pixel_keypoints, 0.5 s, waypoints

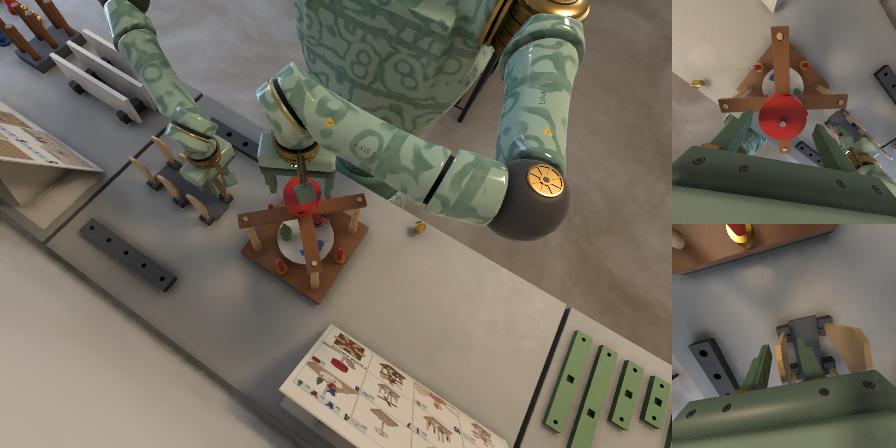R -273 -90 857, -4 40 92, -54 76 -36, 36. L -62 -64 634, -5 40 92, -100 -7 -3, 84. Base. Camera 832, 5 -40 -92

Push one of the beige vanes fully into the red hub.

R370399500387437492381446507 B500500500
